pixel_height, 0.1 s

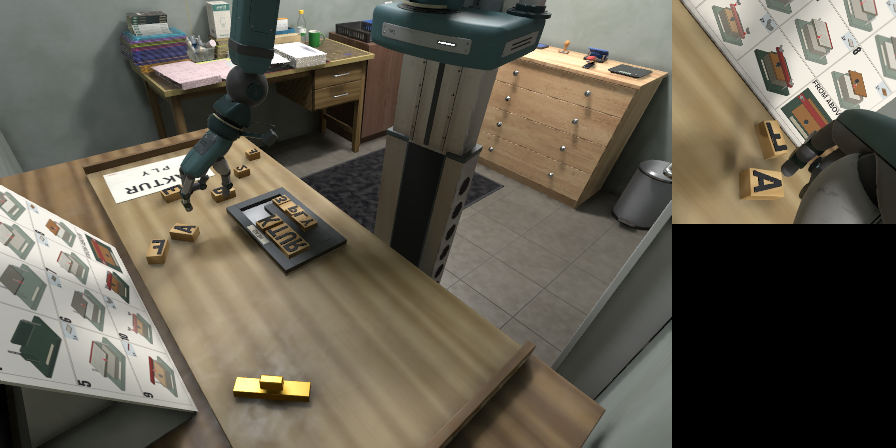R -244 439 631, -8 99 10, -73 1 -68, 45, tips 16 6 124, 15 88 125, 7 44 74. Camera 534, 3 62 79, 100 -4 0

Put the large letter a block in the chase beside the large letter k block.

R201198091478526500501t500500500i500500500m500500499
